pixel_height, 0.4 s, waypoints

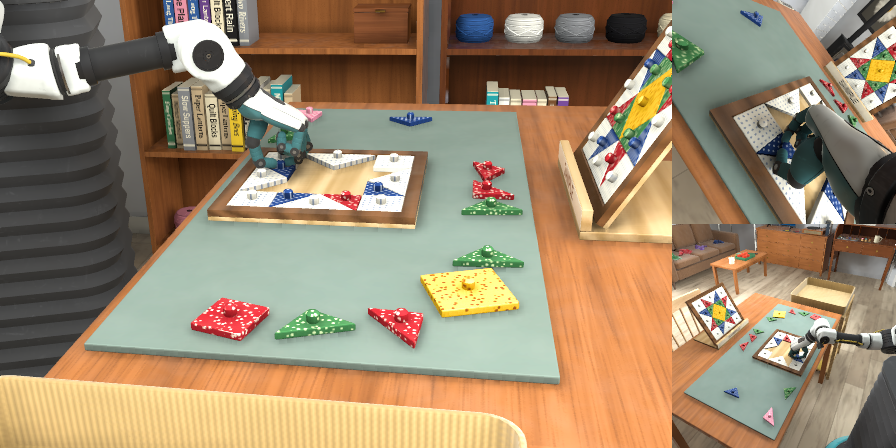R -93 394 1146, 0 100 0, 96 0 29, 4, tips 18 32 106, 19 56 108, 6 45 65, -10 42 57, -21 41 52. Base. Camera 414, -1 39 92, 100 3 0

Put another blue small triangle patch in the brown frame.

R282169020500500500504t500496501i500503500m500499501r500500500l501500500 B500500500
